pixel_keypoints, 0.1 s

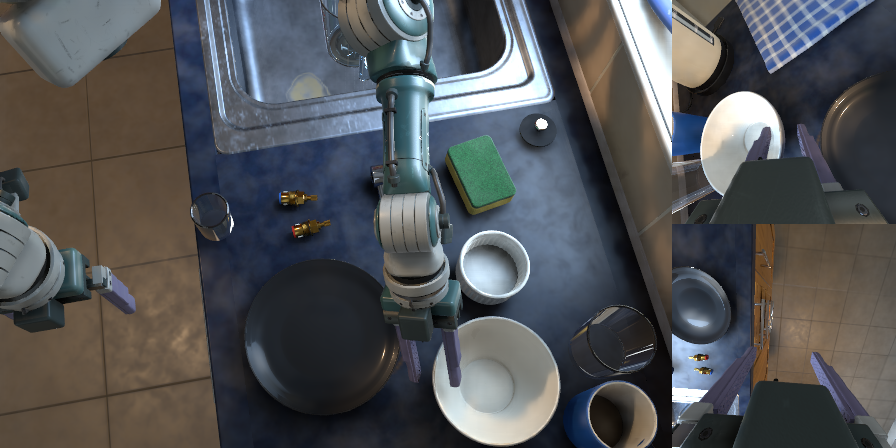R -264 91 732, 0 34 94, -98 17 -6, 80. L 118 179 841, 20 79 58, -93 -4 37, 38. Camera 903, 0 -34 -94

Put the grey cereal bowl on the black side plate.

R202583500296616500200641500 L584612501589719492605722509
